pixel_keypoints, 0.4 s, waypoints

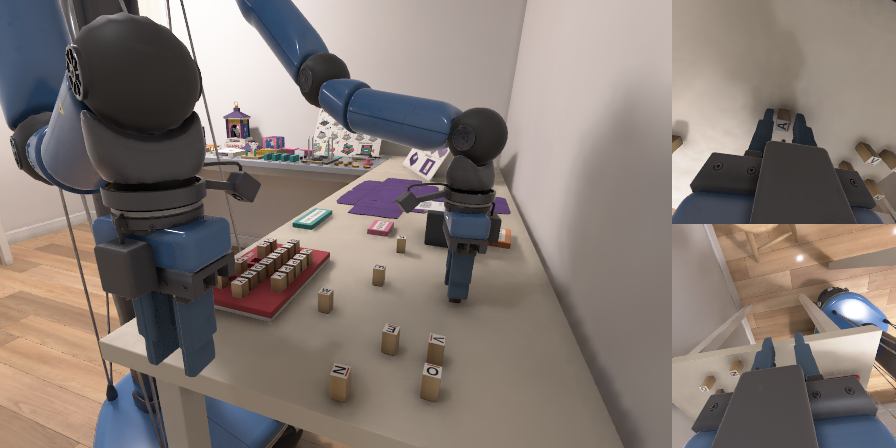R -138 111 307, -2 95 32, -94 -13 32, 30. L 187 94 539, -1 95 32, -19 31 -93, 30. Base. Camera 289, 2 -95 -32

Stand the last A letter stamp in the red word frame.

R326494500 L629479500618593527617584475 B500500500
